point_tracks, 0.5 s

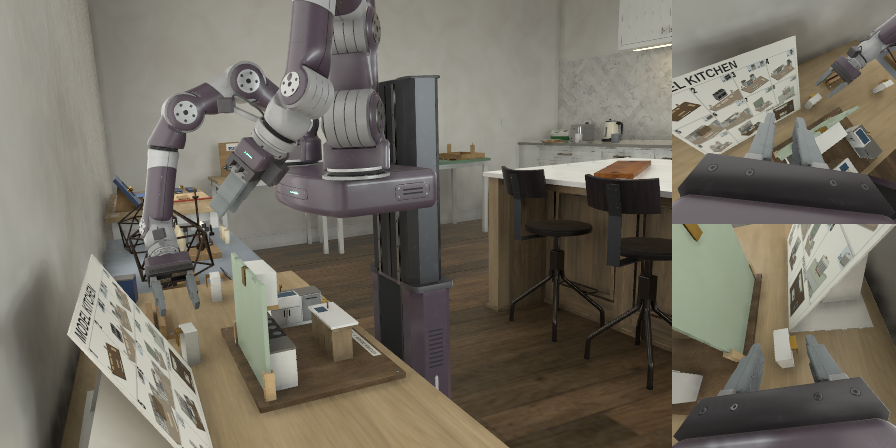R -333 172 1130, 40 74 -54, -88 14 -46, 59. L -178 -33 860, -60 72 35, 31 -19 93, 27. Base. Camera 1276, -5 -98 -19
0: (165.7, 259.9, 1.195)
1: (197.0, 300.0, 1.148)
2: (159.4, 307.8, 1.112)
10: (266.3, 145.6, 0.818)
11: (232.1, 200.5, 0.882)
12: (217.4, 204.9, 0.838)
base: (0.000, 0.000, 0.000)

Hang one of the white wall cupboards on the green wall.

0: (167.8, 264.9, 1.191)
1: (198.4, 306.0, 1.144)
2: (160.4, 313.5, 1.108)
10: (266.2, 145.7, 0.818)
11: (231.9, 200.5, 0.882)
12: (217.3, 205.0, 0.838)
